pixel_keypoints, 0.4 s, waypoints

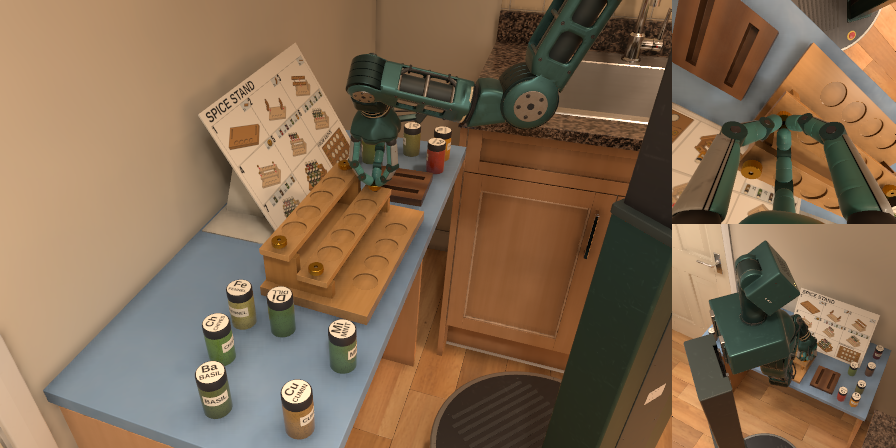R 78 -94 1149, 3 82 57, -27 56 -78, 7, tips 0 -12 153, 10 6 152, -10 6 152. Base. Camera 680, -3 -82 -57

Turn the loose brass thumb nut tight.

R539346500534423500542434498t500500499i501501501m501500501 B501500501
